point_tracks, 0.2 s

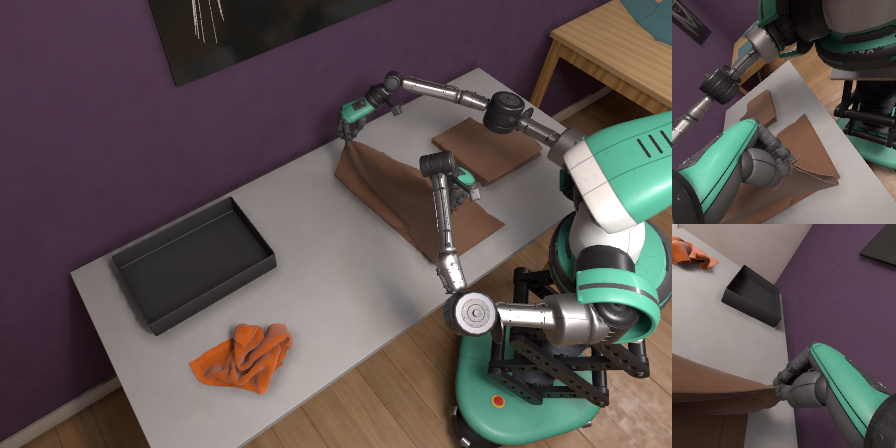R 41 -267 1571, -15 64 75, -95 13 -30, 0, tips 13 41 125, 22 50 126, 5 52 126, -12 47 122, -27 49 109. L 306 -52 1297, -3 62 78, -77 49 -42, 0, tips 13 -38 125, 22 -49 125, 3 -49 127, -13 -48 122, -28 -49 109. Base. Camera 1279, 0 -60 -80
0: (355.1, 106.4, 1.480)
1: (351.0, 137.3, 1.574)
2: (345.0, 137.8, 1.568)
3: (0.013, 0.041, 0.125)
4: (0.022, 0.050, 0.126)
5: (0.005, 0.052, 0.126)
6: (-0.012, 0.047, 0.122)
7: (-0.027, 0.049, 0.109)
10: (464.5, 170.0, 1.204)
11: (450.9, 204.6, 1.293)
12: (456.1, 201.0, 1.302)
13: (0.013, -0.038, 0.125)
14: (0.022, -0.049, 0.125)
15: (0.003, -0.049, 0.127)
16: (-0.013, -0.048, 0.122)
17: (-0.028, -0.049, 0.109)
base: (0.000, 0.000, 0.000)

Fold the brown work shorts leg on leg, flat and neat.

0: (352.5, 106.7, 1.472)
1: (348.0, 137.6, 1.566)
2: (342.0, 138.0, 1.559)
3: (0.021, 0.086, 0.098)
4: (0.017, 0.024, 0.112)
5: (0.005, 0.038, 0.118)
10: (459.5, 170.8, 1.191)
11: (446.1, 205.8, 1.280)
12: (451.4, 202.1, 1.288)
13: (0.021, -0.083, 0.098)
14: (0.017, -0.024, 0.112)
15: (0.006, -0.034, 0.118)
16: (-0.013, -0.047, 0.122)
17: (-0.028, -0.050, 0.109)
